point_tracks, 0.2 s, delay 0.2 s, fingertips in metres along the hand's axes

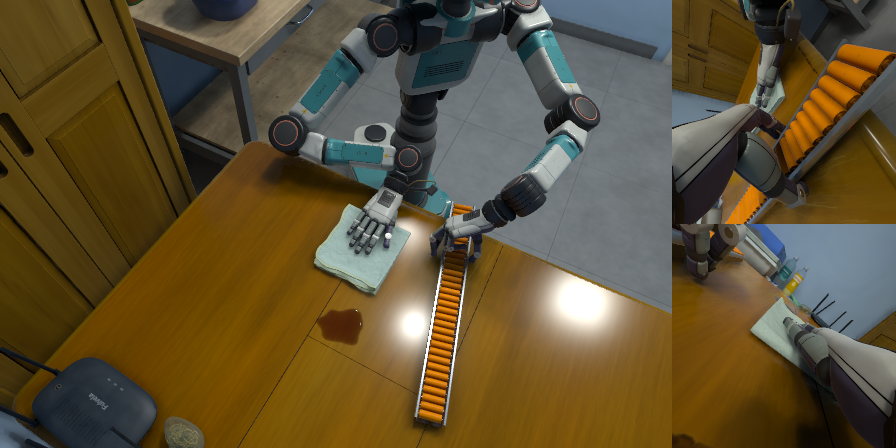R 108 42 1284, -19 78 59, -50 44 -75, 27, tips 56 104 74, 27 141 91, 4 151 96, -17 142 92, -40 120 81. L 282 71 1189, -11 84 52, 96 22 -14, 77, tips 15 -1 122, 24 -94 122, 6 -93 123, -9 -31 78, -18 -32 70. Camera 1791, 0 -58 -82
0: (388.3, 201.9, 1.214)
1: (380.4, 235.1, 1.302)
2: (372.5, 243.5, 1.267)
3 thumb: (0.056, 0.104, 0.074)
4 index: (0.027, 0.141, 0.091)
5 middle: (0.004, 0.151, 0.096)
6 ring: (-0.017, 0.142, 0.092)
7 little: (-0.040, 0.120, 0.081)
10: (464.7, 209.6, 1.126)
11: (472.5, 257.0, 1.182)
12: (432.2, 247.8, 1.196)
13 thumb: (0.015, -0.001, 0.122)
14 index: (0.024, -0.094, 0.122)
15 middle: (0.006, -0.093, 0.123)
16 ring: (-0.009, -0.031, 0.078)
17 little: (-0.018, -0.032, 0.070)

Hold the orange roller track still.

0: (387.9, 202.8, 1.214)
1: (380.1, 235.5, 1.303)
2: (372.6, 243.9, 1.270)
3 thumb: (0.056, 0.104, 0.075)
4 index: (0.028, 0.139, 0.094)
5 middle: (0.004, 0.149, 0.098)
6 ring: (-0.018, 0.140, 0.095)
10: (464.7, 209.7, 1.126)
11: (468.9, 256.3, 1.183)
12: (435.7, 248.7, 1.194)
13 thumb: (0.015, -0.003, 0.122)
14 index: (0.024, -0.079, 0.123)
15 middle: (0.006, -0.080, 0.123)
17 little: (-0.017, -0.033, 0.070)
